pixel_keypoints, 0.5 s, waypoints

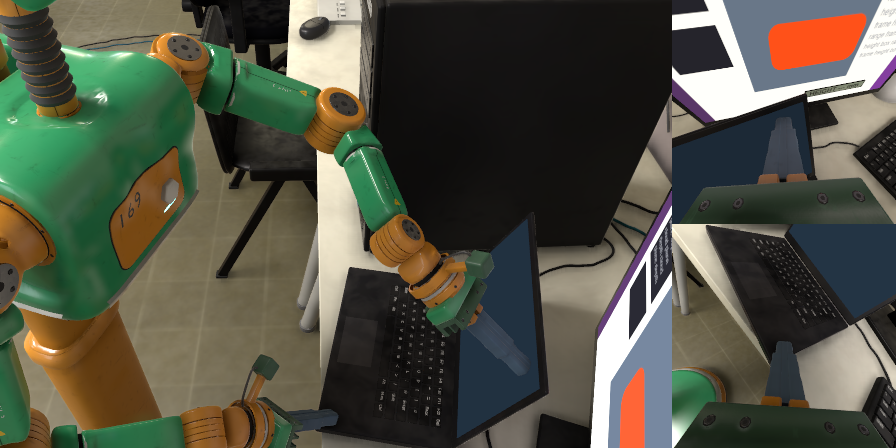R -12 289 891, 65 16 74, 69 26 -67, 0. L 239 181 777, 71 70 9, -49 59 -64, 0. Camera 866, 1 -71 -70

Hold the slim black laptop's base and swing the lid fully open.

R433801511485788511494797512 L642633504701732511705714511
